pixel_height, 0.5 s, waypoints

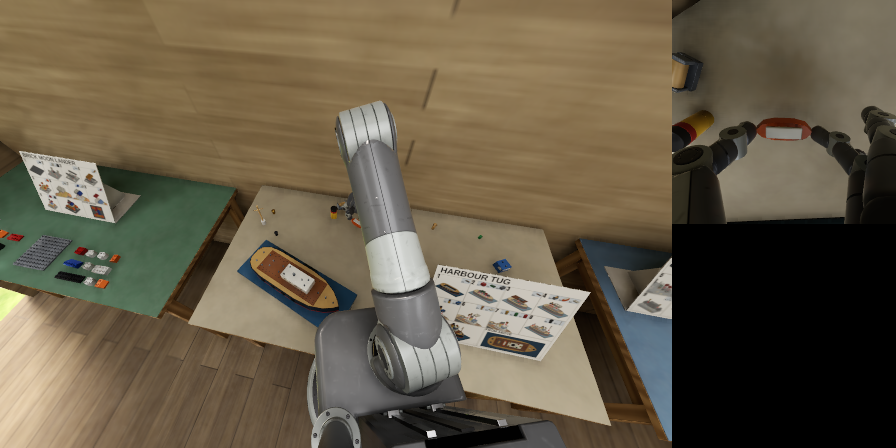R 98 862 615, 0 100 1, 77 0 -64, 66, tips 0 -46 176, 30 99 175, 0 43 178, -30 98 175. Base. Camera 926, 0 82 57, 100 0 0

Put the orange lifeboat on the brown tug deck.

R357220066500500500486t500513498i500498501m500481497r500496502 B500500500
